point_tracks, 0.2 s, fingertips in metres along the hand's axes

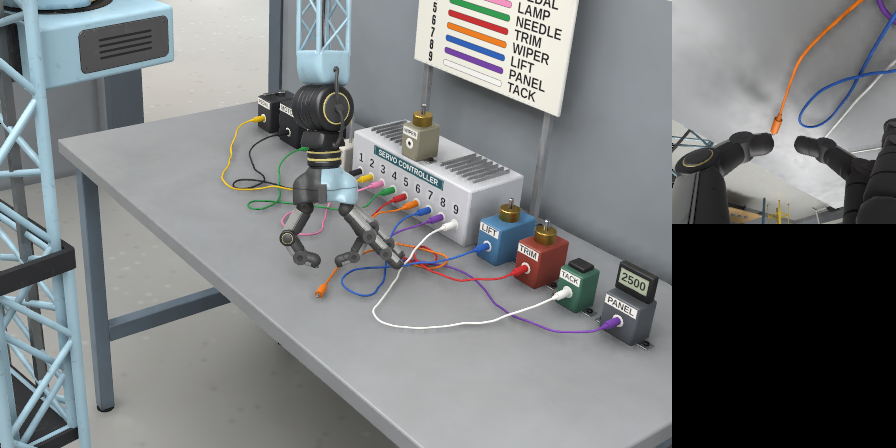R -15 72 1659, 3 98 18, 100 -2 -8, 24, tips 0 -24 158, 30 124 157, 0 23 160, -30 122 159. Camera 866, 4 -89 -45
0: (324.6, 196.8, 1.636)
1: (314.4, 264.0, 1.660)
2: (339.1, 263.7, 1.657)
3 thumb: (0.000, -0.024, 0.158)
4 index: (0.030, 0.124, 0.157)
5 middle: (0.000, 0.023, 0.160)
6 ring: (-0.030, 0.122, 0.159)

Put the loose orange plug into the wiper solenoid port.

0: (322.0, 208.4, 1.642)
1: (312.2, 275.1, 1.666)
2: (336.8, 274.5, 1.664)
3 thumb: (0.000, -0.025, 0.158)
6 ring: (-0.030, 0.125, 0.157)
